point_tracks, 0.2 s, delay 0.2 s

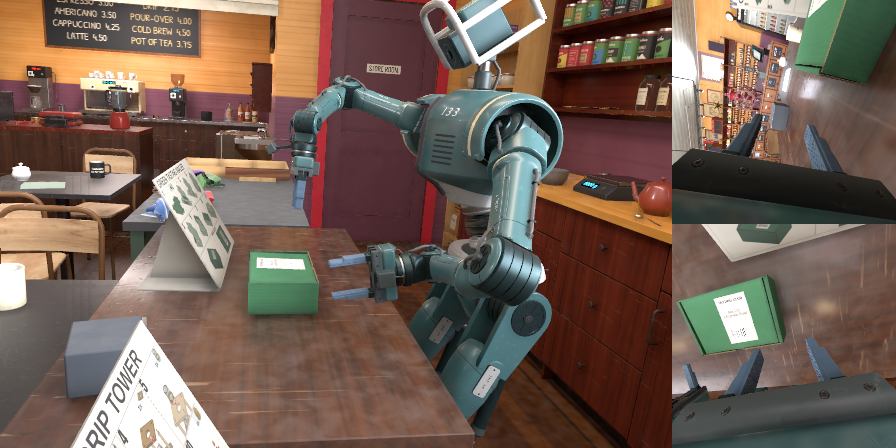R -101 -54 1324, -13 99 11, -17 -13 98, 60. L 1 113 1035, -98 13 -13, 9 96 25, 59. Base. Camera 462, 6 -97 -24
0: (301.9, 156.2, 1.311)
1: (297.8, 203.7, 1.285)
2: (295.0, 201.0, 1.363)
10: (392.4, 270.4, 1.050)
11: (337.1, 296.6, 1.045)
12: (333.5, 260.1, 1.025)
base: (0.000, 0.000, 0.000)

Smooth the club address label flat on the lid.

0: (301.7, 152.9, 1.326)
1: (297.5, 199.7, 1.298)
2: (294.7, 197.5, 1.377)
10: (392.5, 270.5, 1.051)
11: (337.2, 296.7, 1.045)
12: (333.6, 260.2, 1.025)
